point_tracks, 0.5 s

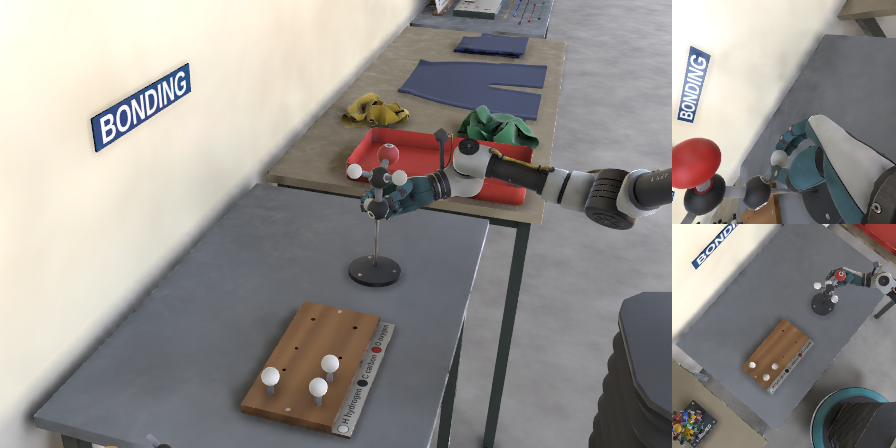R 78 -43 1526, -64 36 -68, -72 3 69, 21, tips 15 29 124, 24 65 125, 6 65 125, -10 42 56, -22 42 51. Base. Camera 823, 2 -88 -48
0: (405.7, 183.3, 1.607)
1: (380.3, 201.9, 1.511)
2: (365.2, 202.8, 1.540)
3: (0.015, 0.029, 0.124)
4: (0.024, 0.065, 0.125)
5: (0.006, 0.065, 0.125)
6: (-0.010, 0.042, 0.056)
7: (-0.022, 0.042, 0.051)
base: (0.000, 0.000, 0.000)

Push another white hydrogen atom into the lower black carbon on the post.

0: (406.0, 183.9, 1.605)
1: (377.9, 202.6, 1.514)
2: (368.2, 203.2, 1.532)
3: (0.016, 0.043, 0.120)
4: (0.023, 0.058, 0.124)
5: (0.006, 0.058, 0.122)
6: (-0.010, 0.041, 0.057)
